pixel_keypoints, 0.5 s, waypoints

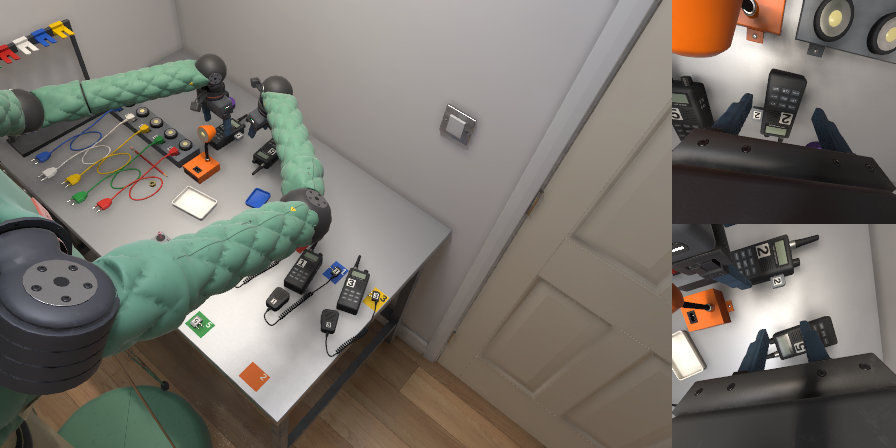R -237 -288 1609, -36 33 87, 66 -57 49, 44. L -373 -313 1663, -9 60 80, -74 -57 34, 83. Base. Camera 1256, 9 -59 -80

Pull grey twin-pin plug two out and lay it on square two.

R432328500 L379325524374356521392379524 B500500500
